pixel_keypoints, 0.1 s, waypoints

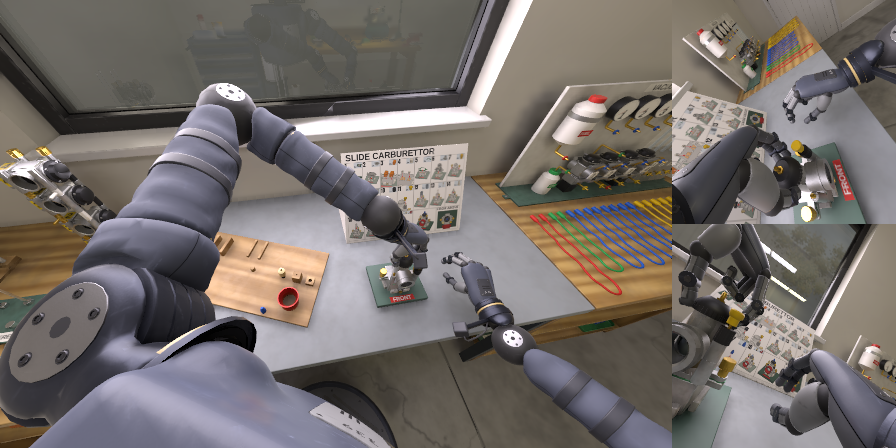R 317 127 637, -16 -5 99, 5 -100 -4, 23, tips 15 28 124, 24 66 125, 6 66 126, -10 40 66, -21 39 60. L 180 90 582, -1 67 74, -90 33 -30, 39, tips 16 -19 124, 23 -73 126, 6 -73 125, -10 -40 58, -21 -40 53. Base. Head 32 48. Camera 631, 0 -67 -74

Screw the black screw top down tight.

R643584501609578501610552501t499500500i500501500m499500500r500500500l500500500 L581505501560551513576549488t499485497i499507499m500508498r500499499l500500500 B500500500 E497500
